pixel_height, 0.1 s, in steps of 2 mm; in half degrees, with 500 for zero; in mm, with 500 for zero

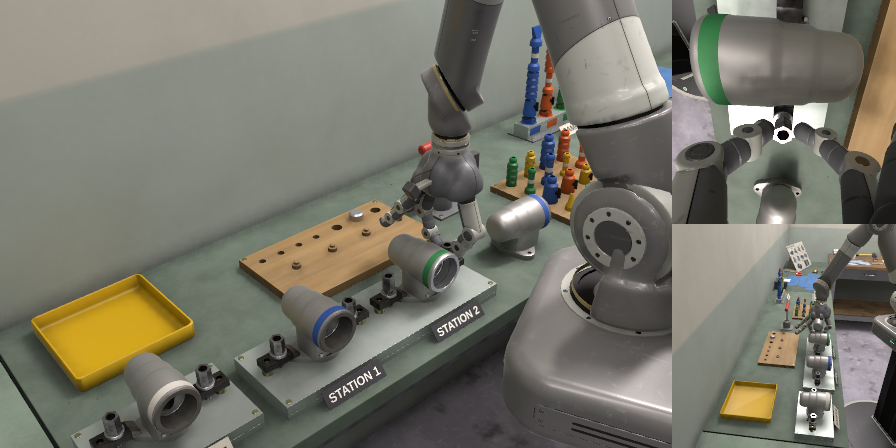R 158 659 1048, 0 100 0, -63 0 77, 20, tips 0 -23 176, 30 120 161, 0 21 178, -30 125 157. Camera 1567, -2 50 86, 100 5 0

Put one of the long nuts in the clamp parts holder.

R446243453500500500492t500505500i500505495m500496500r500500500
